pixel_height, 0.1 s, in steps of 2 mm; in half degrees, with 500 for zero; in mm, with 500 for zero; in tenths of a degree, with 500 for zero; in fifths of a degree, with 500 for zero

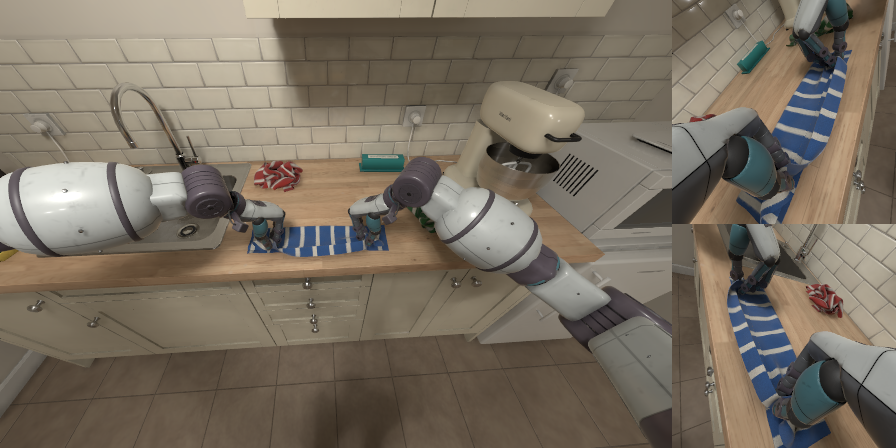R 87 506 448, 6 100 -7, -73 9 67, 0, tips 22 43 154, 30 63 155, 5 61 154. L -189 505 431, -6 100 -6, -60 -9 -80, 0, tips 21 -47 154, 29 -65 156, 6 -65 155. Base. Head -5 45. Camera 1448, 0 71 71, 100 0 0

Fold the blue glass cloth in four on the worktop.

R364236473t501516495i499490496m500496498 L270239474500500499500t501484495i499512495m500505498 B500500500
